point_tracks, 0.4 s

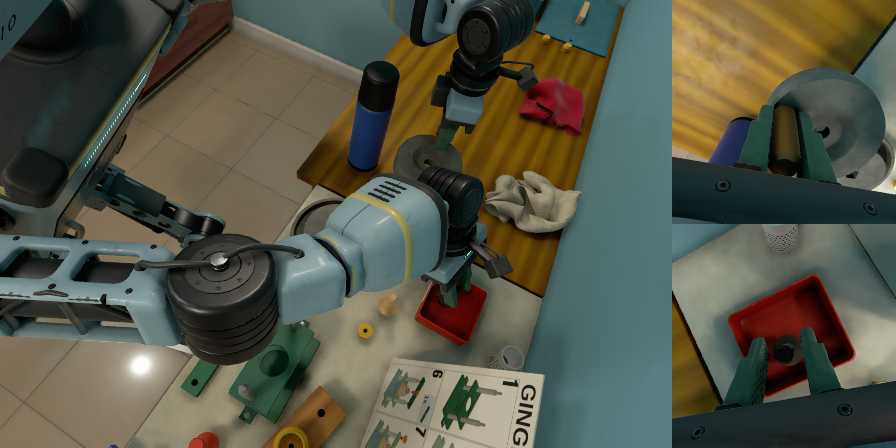R 204 113 635, 27 72 64, -69 61 -40, 30. L 189 -153 667, -7 47 88, -20 85 -48, 20. Base. Camera 665, 8 -48 -87
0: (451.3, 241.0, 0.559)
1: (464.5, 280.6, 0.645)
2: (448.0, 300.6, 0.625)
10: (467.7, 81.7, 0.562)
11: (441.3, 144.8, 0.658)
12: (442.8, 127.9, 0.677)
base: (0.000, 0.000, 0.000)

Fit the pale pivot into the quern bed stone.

0: (435.2, 232.8, 0.504)
1: (448.7, 268.0, 0.602)
2: (434.1, 295.8, 0.577)
10: (468.7, 78.2, 0.558)
11: (442.0, 138.5, 0.658)
12: (442.7, 130.1, 0.668)
